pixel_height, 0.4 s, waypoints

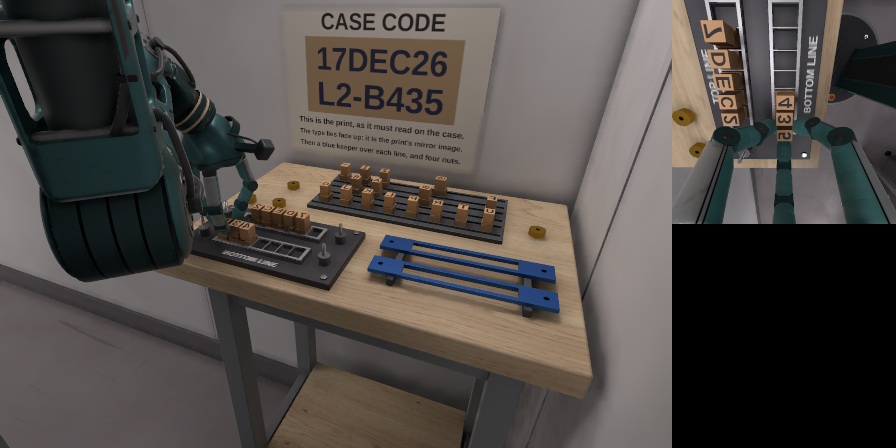R -177 302 550, 3 100 -1, -80 2 -60, 21, tips 0 -19 153, 18 10 153, -15 8 152. Base. Camera 354, -1 50 87, 100 1 0

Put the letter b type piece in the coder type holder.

R223208067501502500510t500494499i502502499m495503500 B500500500
